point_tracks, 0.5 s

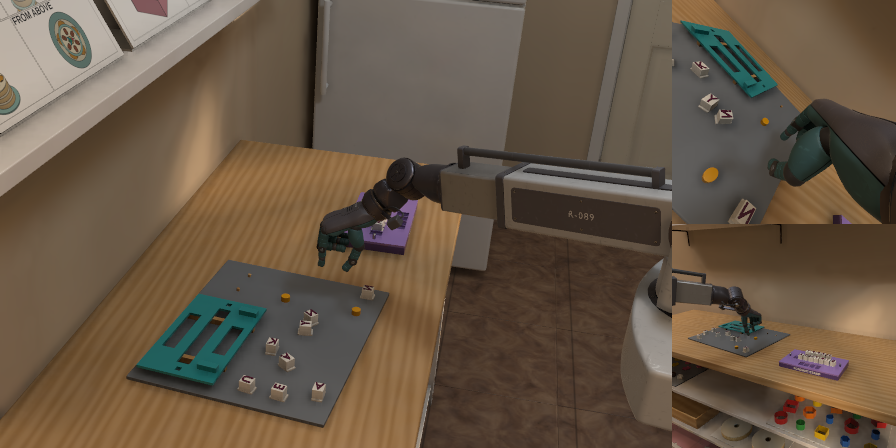R -4 77 1741, -16 87 47, -98 -18 -1, 16, tips 15 23 122, 15 72 123, 6 36 86, -9 32 79, -18 32 70. Base. Camera 1753, 5 -89 -46
0: (342.7, 208.6, 1.685)
1: (341.9, 263.2, 1.742)
2: (323.9, 260.0, 1.741)
3: (0.015, 0.023, 0.122)
4: (0.015, 0.072, 0.123)
5: (0.006, 0.036, 0.086)
6: (-0.009, 0.032, 0.079)
7: (-0.018, 0.032, 0.070)
base: (0.000, 0.000, 0.000)

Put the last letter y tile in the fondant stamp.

0: (321.6, 238.1, 1.598)
1: (320.5, 294.8, 1.653)
2: (301.7, 291.7, 1.651)
3: (0.016, 0.023, 0.122)
5: (0.006, 0.037, 0.086)
6: (-0.009, 0.031, 0.078)
7: (-0.018, 0.033, 0.070)
